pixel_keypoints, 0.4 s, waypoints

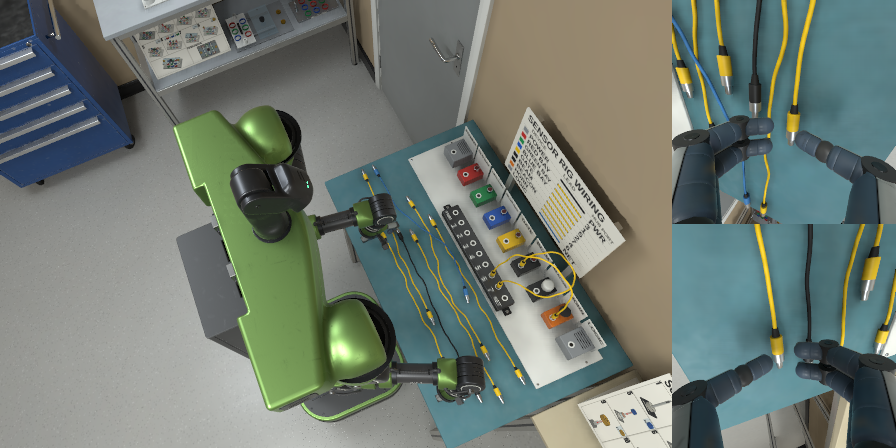R 366 484 1449, 40 32 86, 84 -50 -21, 20, tips 0 -19 129, 12 18 130, -12 18 130. L 161 28 1667, 38 16 91, -83 50 26, 20, tips 0 19 129, 12 -18 131, -12 -18 130. Base. Camera 2434, -11 -39 -92

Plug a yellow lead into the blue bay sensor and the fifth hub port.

R615740524613750523627740524t500500500i500500500m500500500 L537508519542520518550513521t500500500i500500499m500500500 B500500500
